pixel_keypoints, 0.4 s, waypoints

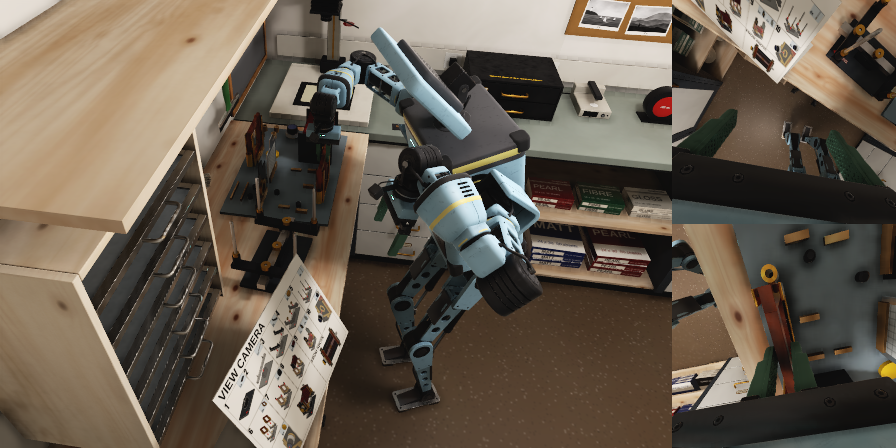R -44 -231 1751, -3 73 68, -99 -11 8, 18. L 119 22 1194, -29 74 61, -20 -67 71, 110. Base. Camera 1175, 3 -73 -68

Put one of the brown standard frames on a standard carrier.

R487354498490399498484398498 B500500500
